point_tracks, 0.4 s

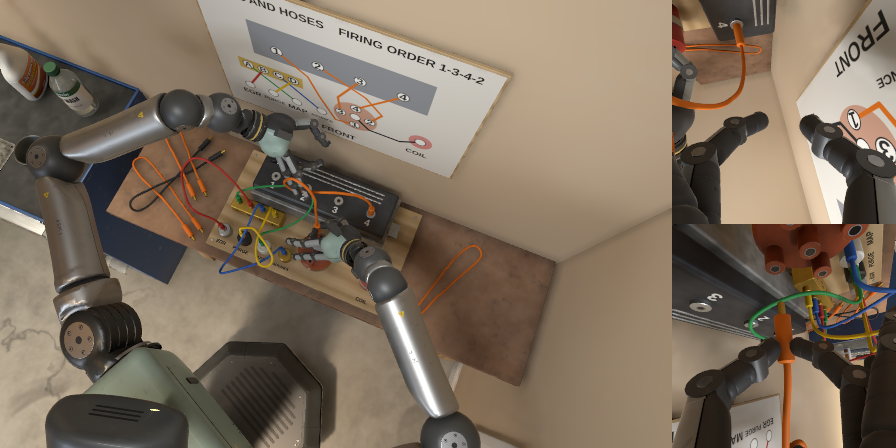R -38 11 1154, -48 -31 82, -76 60 -22, 6, tips 0 -11 144, 23 85 142, 0 12 145, -23 78 145. L -35 -159 1056, 80 24 55, 31 -95 -4, 25, tips 0 22 145, 23 -102 129, 0 -21 147, -23 -101 131. Base. Camera 1309, 0 -29 -96
0: (344.0, 244.9, 1.055)
1: (323.4, 224.6, 1.157)
2: (315.2, 231.0, 1.151)
3: (0.000, -0.011, 0.144)
4: (0.023, 0.085, 0.142)
5: (0.000, 0.012, 0.145)
6: (-0.023, 0.078, 0.145)
10: (271.5, 132.1, 0.991)
11: (322.3, 141.1, 1.056)
12: (315.9, 160.8, 1.057)
13: (0.000, 0.022, 0.145)
14: (0.023, -0.102, 0.129)
15: (0.000, -0.021, 0.147)
16: (-0.023, -0.101, 0.131)
base: (0.000, 0.000, 0.000)

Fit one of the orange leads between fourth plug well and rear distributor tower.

0: (343.4, 245.2, 1.056)
1: (322.0, 225.6, 1.157)
2: (315.6, 230.7, 1.153)
3: (0.000, 0.026, 0.117)
4: (0.023, 0.088, 0.141)
5: (0.000, -0.040, 0.096)
10: (242.9, 110.4, 0.940)
11: (295.2, 130.3, 1.010)
12: (287.6, 149.5, 1.001)
13: (0.000, 0.023, 0.144)
16: (-0.023, -0.105, 0.126)
